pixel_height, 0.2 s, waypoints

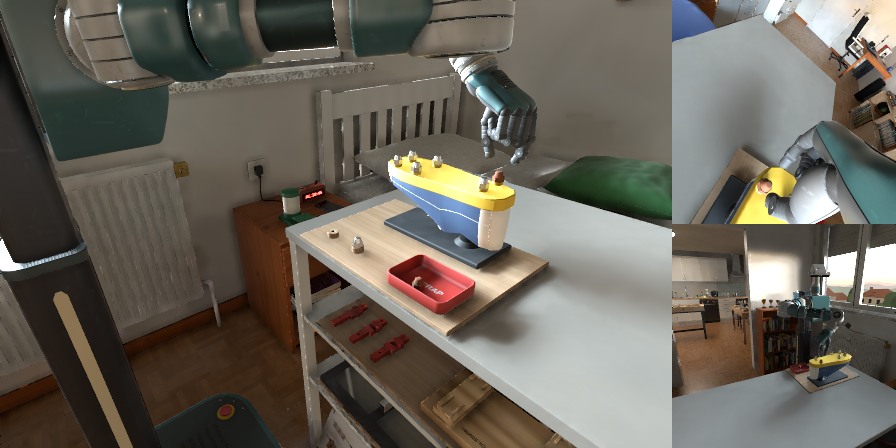R 281 199 645, 0 100 1, 61 1 -80, 19, tips 15 23 124, 15 71 126, 6 44 74, -10 40 66, -21 39 60. Base. Camera 397, -2 45 89, 100 4 0

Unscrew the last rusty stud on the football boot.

R498171163500501500491t500508499i500491498m500500500r500500499l500500499 B500501500
